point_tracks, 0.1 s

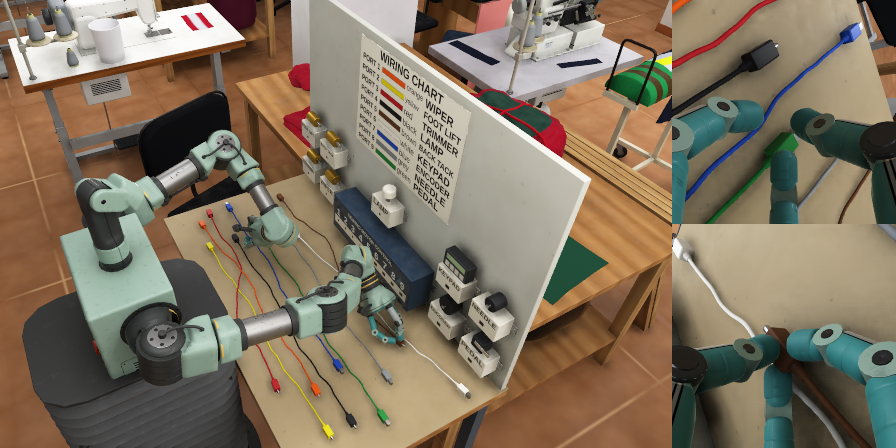R 165 307 1544, 47 88 -2, -41 23 88, 10, tips 0 -12 145, 13 3 144, -13 3 143. L -261 27 1779, -47 3 88, -35 -92 -15, 24, tips 0 14 146, 20 -11 146, -20 -12 146. Base. Camera 1287, 2 -74 -68
0: (375.1, 296.8, 1.546)
1: (398.6, 335.6, 1.531)
2: (393.2, 336.2, 1.557)
3: (0.000, -0.012, 0.145)
4: (0.013, 0.003, 0.144)
5: (-0.013, 0.003, 0.143)
10: (265.4, 230.9, 1.673)
11: (248.9, 225.3, 1.775)
12: (254.1, 238.1, 1.782)
13: (0.000, 0.014, 0.146)
14: (0.020, -0.011, 0.146)
15: (-0.020, -0.012, 0.146)
base: (0.000, 0.000, 0.000)

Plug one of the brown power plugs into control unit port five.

0: (375.0, 296.9, 1.545)
1: (398.2, 335.8, 1.532)
2: (393.3, 336.3, 1.555)
3: (0.000, -0.010, 0.144)
4: (-0.012, 0.000, 0.129)
5: (0.012, 0.000, 0.129)
13: (0.000, 0.014, 0.147)
14: (0.021, -0.011, 0.146)
15: (-0.021, -0.011, 0.145)
